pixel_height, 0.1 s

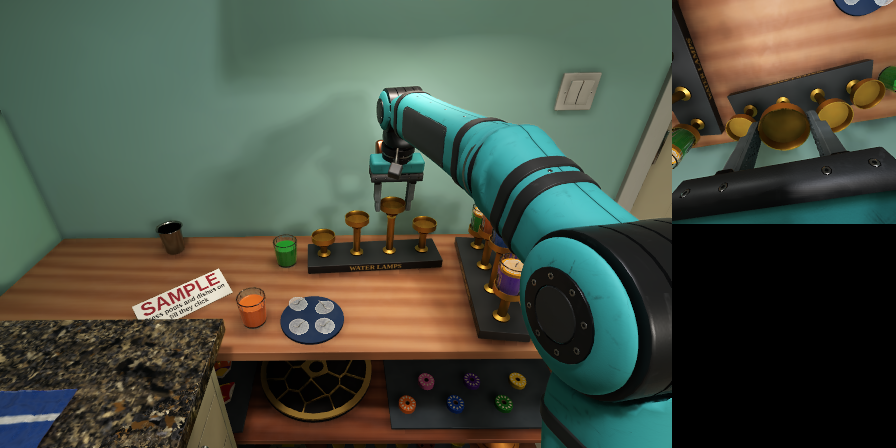R 123 425 769, -1 100 8, -100 0 -4, 59. Base. Camera 609, -1 53 85, 100 2 0

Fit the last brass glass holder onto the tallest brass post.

R392194195501499500486 B500500500
